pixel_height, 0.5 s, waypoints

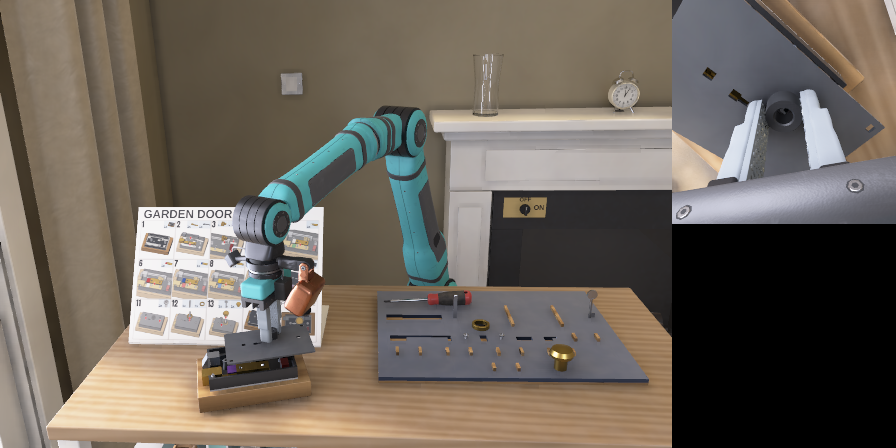R -140 580 1053, 1 100 0, 40 -1 92, 25. Camera 681, -1 33 94, 100 3 0

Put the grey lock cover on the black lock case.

R251331103500500501475
